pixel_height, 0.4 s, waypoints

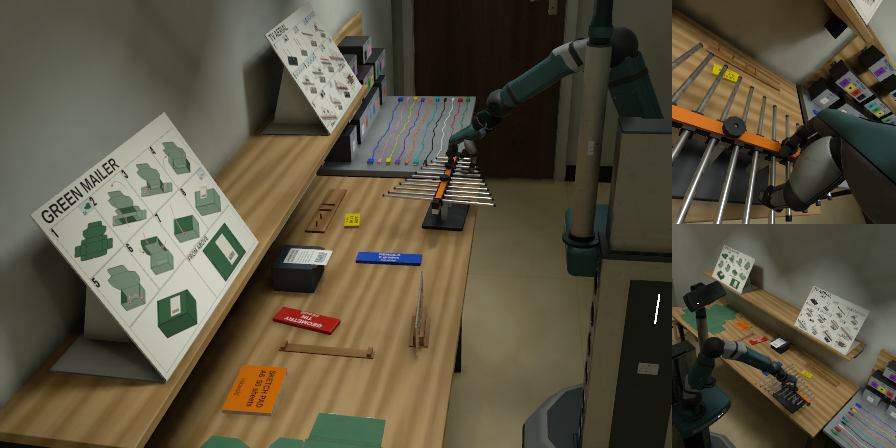R 312 865 2033, 0 100 0, -74 0 67, 29, tips 15 15 124, 16 75 125, 7 43 74. Base. Camera 1025, -3 45 89, 100 7 0

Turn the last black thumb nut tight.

R452164160500501500502t500500500i499504501m500500500 B500500500
